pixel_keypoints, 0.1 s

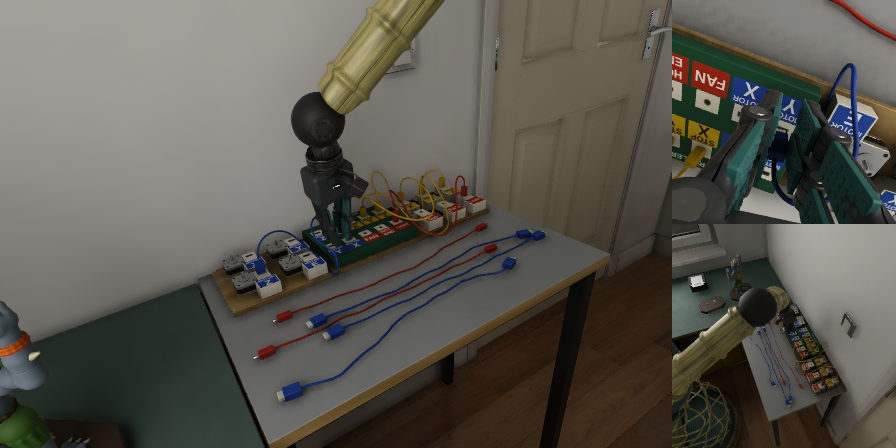R 1 12 782, 13 78 62, -84 42 -36, 16. Base. Camera 1174, -11 -88 -46

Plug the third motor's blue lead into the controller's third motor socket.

R486428558493498552485503559 B500500500
